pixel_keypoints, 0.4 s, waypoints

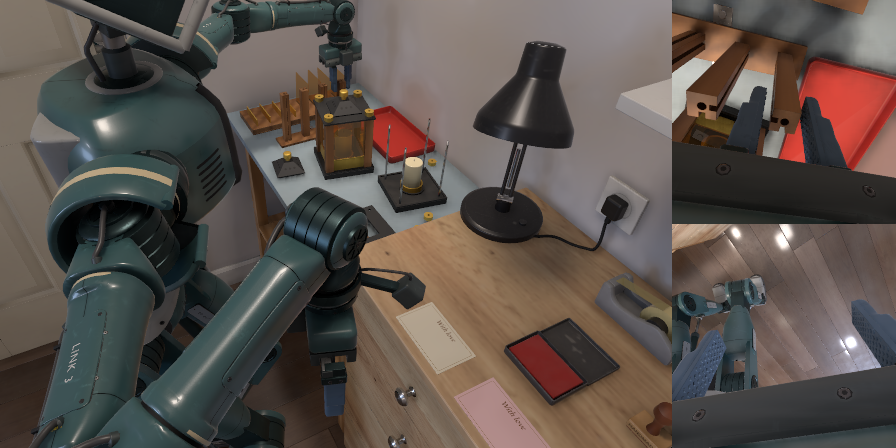R -10 160 605, 0 75 66, 13 66 -74, 110. L 13 -396 1461, 1 75 66, 89 -31 33, 31. Base. Camera 1597, 0 -75 -67

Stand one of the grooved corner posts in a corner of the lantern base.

L503229498509289496499292501 B500500500
